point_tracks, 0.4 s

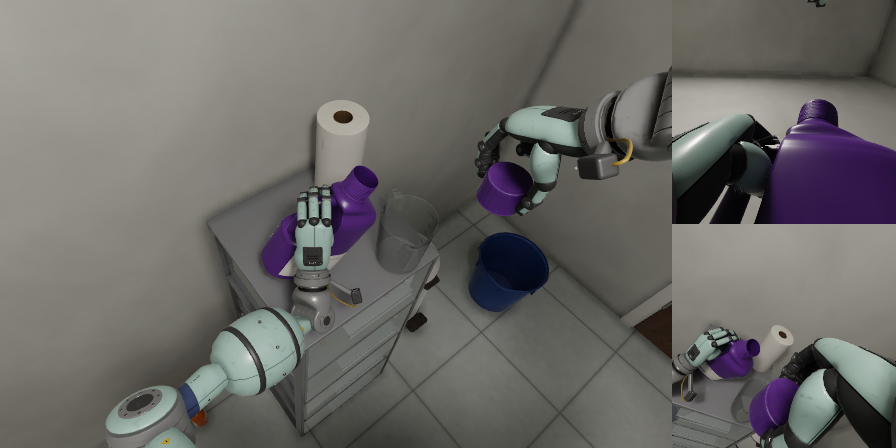R 212 -50 545, -6 58 81, -44 -74 50, 51, tips 16 11 125, 24 77 125, 6 76 125, -10 44 55. L -27 -54 797, -1 -87 50, -1 50 87, 0, tips 15 -64 114, 22 -57 124, 4 -50 124, -12 -44 119. Camera 838, 6 -58 -81
0: (548.1, 106.1, 0.448)
1: (523.0, 203.3, 0.527)
2: (486.8, 163.7, 0.563)
3: (0.016, 0.011, 0.125)
4: (0.024, 0.077, 0.125)
5: (0.006, 0.076, 0.125)
6: (-0.010, 0.044, 0.055)
10: (319.2, 252.4, 0.738)
11: (320.1, 196.4, 0.806)
12: (319.9, 190.3, 0.789)
13: (0.015, -0.064, 0.114)
14: (0.022, -0.057, 0.124)
15: (0.004, -0.050, 0.124)
16: (-0.012, -0.044, 0.119)

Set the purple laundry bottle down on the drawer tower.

0: (546.6, 104.9, 0.451)
1: (518.0, 197.6, 0.534)
2: (489.5, 166.5, 0.562)
3: (0.015, 0.024, 0.124)
4: (0.024, 0.072, 0.125)
5: (0.006, 0.070, 0.124)
10: (313.3, 253.8, 0.732)
11: (314.7, 196.6, 0.799)
12: (313.9, 190.6, 0.781)
13: (0.020, -0.078, 0.103)
14: (0.020, -0.034, 0.113)
15: (0.005, -0.037, 0.117)
16: (-0.012, -0.043, 0.118)
